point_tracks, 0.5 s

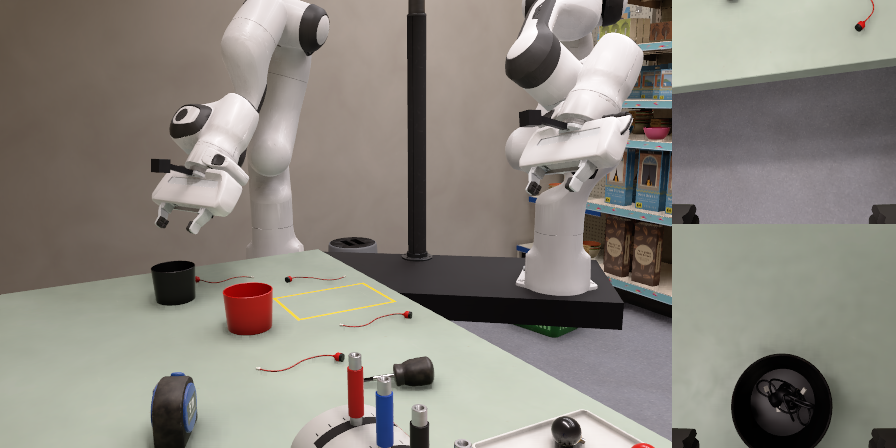R -293 0 1144, -39 85 -35, -78 -10 62, 80. L 349 -62 992, -49 85 -19, -35 1 94, 80. Camera 1223, -3 -98 -21
0: (206.8, 169.4, 1.186)
1: (194.1, 225.6, 1.114)
2: (160.6, 220.0, 1.175)
10: (583.1, 122.8, 1.014)
11: (532.0, 186.2, 1.038)
12: (574.6, 182.2, 0.945)

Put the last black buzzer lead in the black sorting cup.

0: (218.5, 143.6, 1.199)
1: (206.4, 197.2, 1.126)
2: (172.6, 193.1, 1.188)
10: (583.5, 123.1, 1.014)
11: (532.4, 186.5, 1.038)
12: (575.1, 182.4, 0.945)
